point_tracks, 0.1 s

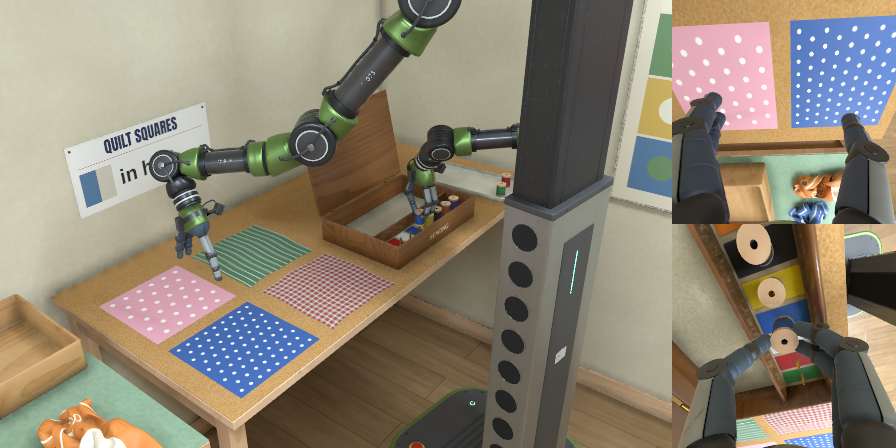R 243 -40 1885, 3 89 45, 60 34 -72, 23, tips 0 -21 145, 12 18 146, -12 18 146. L -319 91 1535, 4 88 48, 67 33 -66, 126, tips 0 75 145, 12 -74 147, -12 -74 147. Base. Camera 965, -4 -88 -48
0: (420.2, 170.7, 1.831)
1: (413.9, 206.9, 1.900)
2: (424.2, 211.8, 1.870)
3: (0.000, -0.021, 0.145)
4: (0.012, 0.018, 0.146)
5: (-0.012, 0.018, 0.146)
10: (191.9, 216.4, 1.478)
11: (216.3, 273.4, 1.486)
12: (183.1, 250.4, 1.583)
13: (0.000, 0.075, 0.145)
14: (0.012, -0.074, 0.147)
15: (-0.012, -0.074, 0.147)
base: (0.000, 0.000, 0.000)

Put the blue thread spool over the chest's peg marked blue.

0: (420.0, 172.0, 1.833)
1: (415.4, 208.8, 1.898)
2: (422.1, 212.0, 1.878)
3: (0.000, -0.012, 0.142)
4: (0.012, 0.009, 0.143)
5: (-0.012, 0.011, 0.144)
10: (192.0, 216.4, 1.478)
11: (216.2, 273.4, 1.486)
12: (183.1, 250.4, 1.583)
